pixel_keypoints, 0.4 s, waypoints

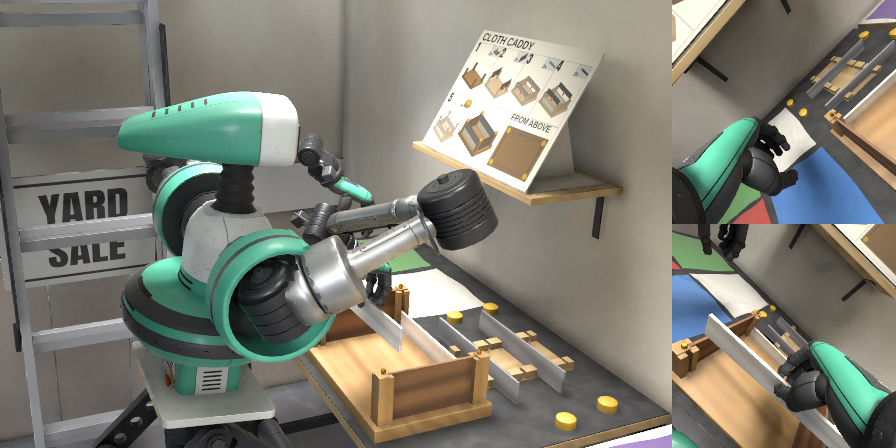R 56 149 1560, 3 91 40, 81 -26 53, 0, tips 16 39 123, 22 55 125, 3 52 125, -12 49 122, -28 52 109. L 46 20 1830, -2 94 34, -97 6 -22, 30, tips 15 -25 125, 21 -70 126, 4 -70 125, -13 -69 121, -28 -72 109. Base. Camera 1660, 2 -94 -34

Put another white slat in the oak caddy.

R525529499522614499530609499t501533483i497479489m502490495r501495498l500500500 L519437499506512499530509500t500500500i500500500m500500500r500500500l500501500 B465500500
